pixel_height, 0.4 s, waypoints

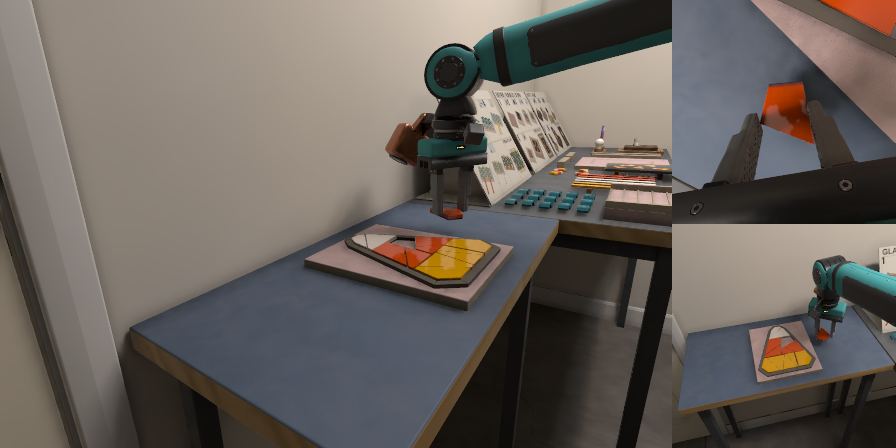R 198 175 669, 1 100 1, -95 1 -31, 41. Camera 229, -1 29 96, 100 4 0

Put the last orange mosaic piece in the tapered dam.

R437209054499417501490
